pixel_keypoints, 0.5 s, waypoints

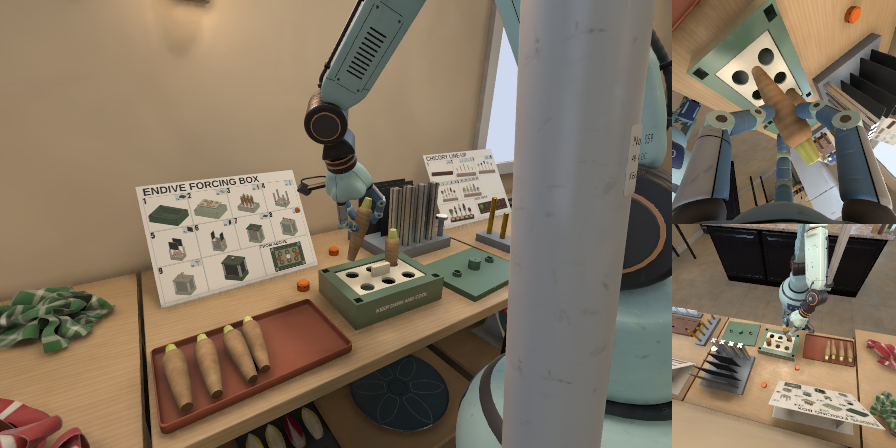R 52 -8 727, 27 70 66, 48 -70 54, 32, tips 0 -20 145, 21 12 146, -25 14 146. Base. Camera 449, 0 -94 -34

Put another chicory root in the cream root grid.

R510453595529510594539493567t501501500i487499495m513498496 B500500500
